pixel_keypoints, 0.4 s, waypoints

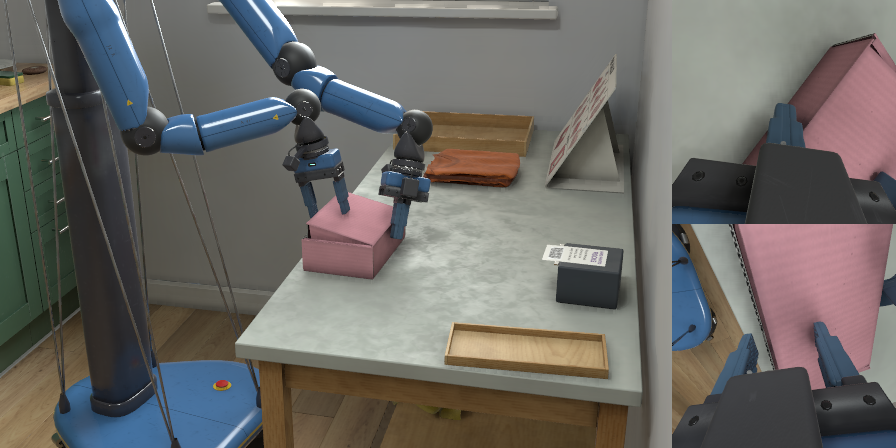R -15 -31 1923, 24 93 28, 91 -12 -40, 62. L 127 19 1894, -17 99 -2, -96 -17 -22, 0. Base. Camera 1530, -3 -93 -37

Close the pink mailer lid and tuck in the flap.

R477411505475494504507487505 L568431501553513500565516501 B500500500
